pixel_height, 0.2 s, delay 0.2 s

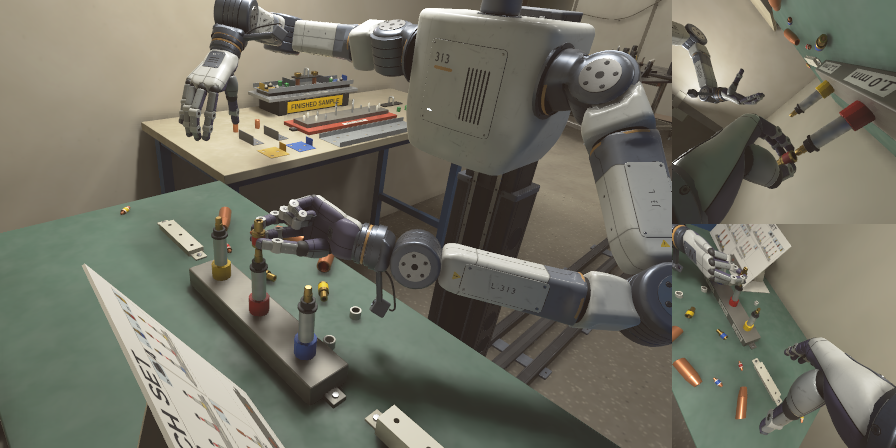R -208 271 868, 0 100 0, -32 0 -95, 96, tips 15 -12 123, 21 106 124, 4 106 125, -13 107 122, -28 104 102. L -82 335 562, -93 -7 -37, 36 4 -93, 13, tips 15 -31 125, 25 -58 126, 7 -60 126, -10 -43 56, -22 -42 50. Base. Camera 502, 3 48 88, 100 -7 0

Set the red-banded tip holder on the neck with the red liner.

R219125231t500500500i500500500m500500500r500500500l500500500 L261241158506500500487t502482494i498511496m499509496r500500500l500500500 B500500500
